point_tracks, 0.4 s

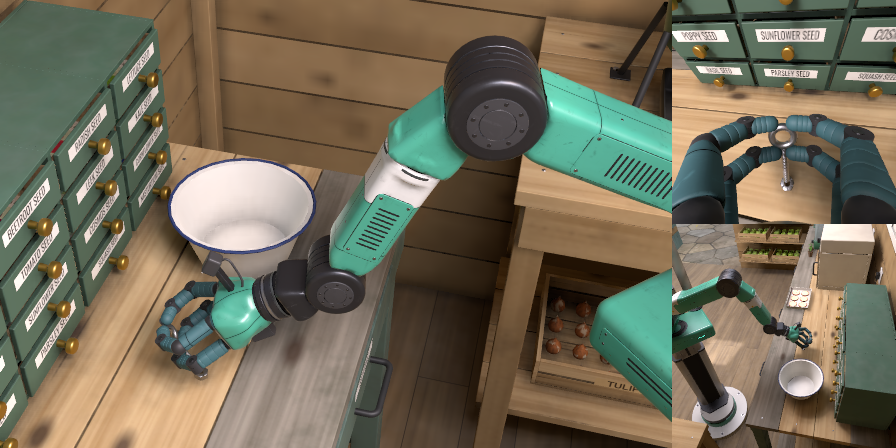R -219 145 1248, -87 34 34, 6 -62 78, 7, tips 18 -13 130, 18 10 130, -18 9 130, -18 -10 130. Camera 1006, 3 -76 -66
0: (243.7, 306.7, 1.207)
1: (163.3, 343.0, 1.238)
2: (167.5, 328.3, 1.259)
3: (0.018, -0.013, 0.130)
4: (0.018, 0.010, 0.130)
5: (-0.018, 0.009, 0.130)
6: (-0.018, -0.010, 0.130)

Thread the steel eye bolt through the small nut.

0: (246.0, 310.9, 1.210)
1: (166.6, 345.0, 1.245)
2: (169.7, 333.9, 1.260)
3: (0.018, -0.011, 0.129)
4: (0.018, 0.005, 0.127)
5: (-0.018, 0.006, 0.129)
6: (-0.018, -0.005, 0.128)
